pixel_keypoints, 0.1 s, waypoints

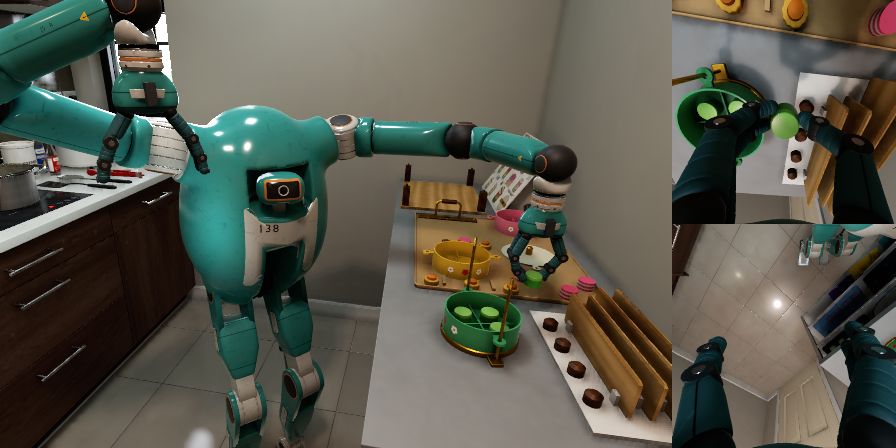R -289 -89 658, -3 93 36, 83 -17 52, 126, tips 0 -75 146, 12 74 147, -12 74 147. L 413 103 869, -2 93 36, 100 5 -8, 24, tips 0 24 145, 12 -14 146, -12 -21 147. Base. Camera 519, 3 -93 -36

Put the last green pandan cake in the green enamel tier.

R309298500269423500366408500 L692490462688573461673570467t500497499i500503499m500504498 B500500500
